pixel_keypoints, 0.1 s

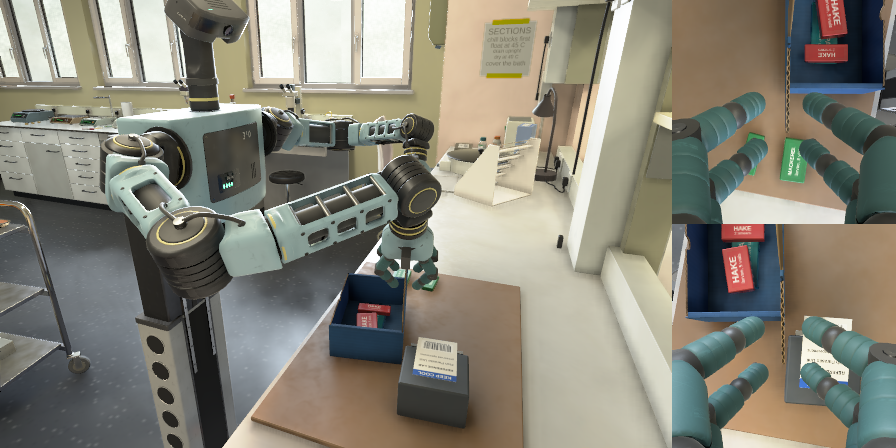R 127 91 752, 10 65 75, 98 6 -19, 24, tips 19 -20 131, 19 20 131, -19 20 131, -19 -19 131. L 194 -29 1058, -8 99 -11, -98 -6 19, 24, tips 19 20 131, 19 -20 131, -19 -20 131, -19 19 131. Base. Camera 608, -1 -93 -36

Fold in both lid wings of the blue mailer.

R570510500555572500583575499t500500500i500501500m500501500r500499500 L577413500564481501584482499t500500500i500500499m500500500r500500500 B500500500
